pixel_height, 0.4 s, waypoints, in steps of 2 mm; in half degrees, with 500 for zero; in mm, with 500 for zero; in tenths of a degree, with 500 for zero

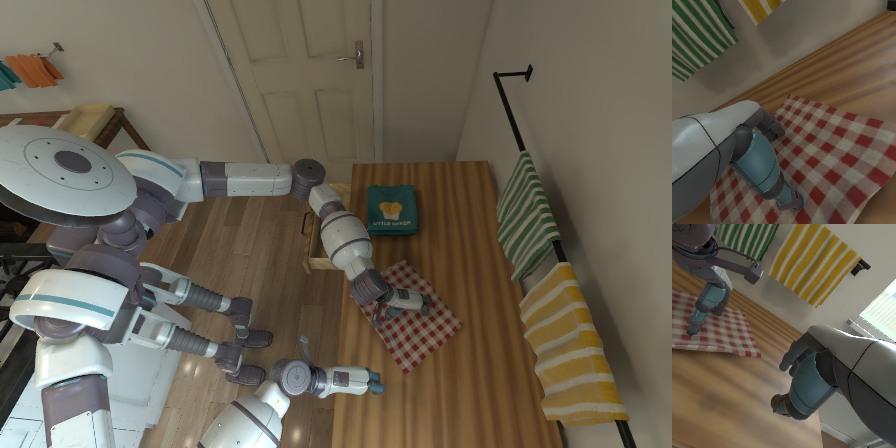R -42 1017 168, 25 97 -1, 96 -25 -8, 45, tips 21 26 153, 30 90 154, 6 91 154. L 111 1086 394, 1 100 0, -99 1 -16, 103, tips 20 4 153, 30 -119 155, 6 -121 154. Base. Camera 1886, -10 81 58, 99 12 0

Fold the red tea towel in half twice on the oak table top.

R363383434500500502499t500499500i500500500m500501500 L403312398500475499486t502492501i500505501m499504501 B501500500
